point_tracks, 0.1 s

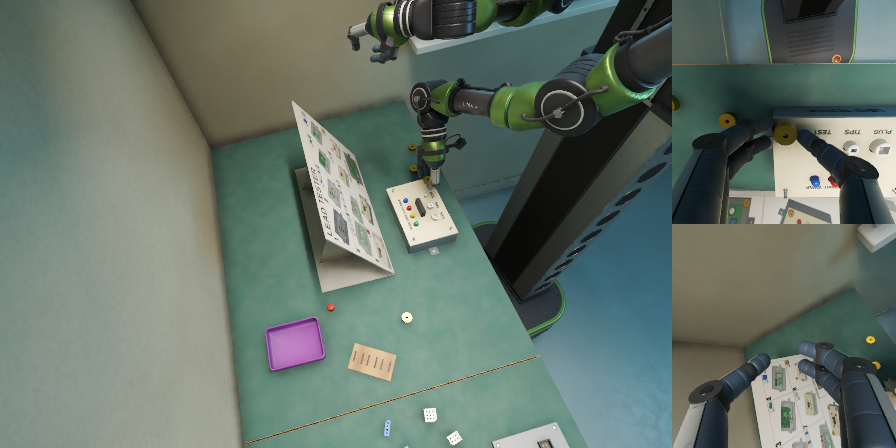R 69 -388 852, -31 -5 95, 93 20 32, 29, tips 0 -23 145, 12 23 147, -12 22 147. L 253 -127 1062, 8 52 85, 16 84 -52, 27, tips 0 23 145, 12 -21 146, -12 -21 146. Base. Camera 926, -9 -52 -85
0: (390.3, 24.2, 0.738)
1: (355.9, 44.3, 0.844)
2: (375.8, 51.9, 0.860)
3: (0.000, -0.023, 0.145)
4: (0.012, 0.023, 0.147)
5: (-0.012, 0.022, 0.147)
10: (432.6, 147.4, 0.960)
11: (429.0, 183.8, 1.050)
12: (424.2, 170.7, 1.074)
13: (0.000, 0.023, 0.145)
14: (0.012, -0.021, 0.146)
15: (-0.012, -0.021, 0.146)
base: (0.000, 0.000, 0.000)

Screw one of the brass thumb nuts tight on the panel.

0: (390.2, 24.3, 0.738)
1: (356.0, 44.5, 0.844)
2: (375.7, 51.9, 0.859)
5: (-0.012, 0.023, 0.147)
10: (432.2, 147.3, 0.960)
11: (433.8, 181.7, 1.051)
12: (420.1, 173.0, 1.071)
13: (0.000, 0.022, 0.145)
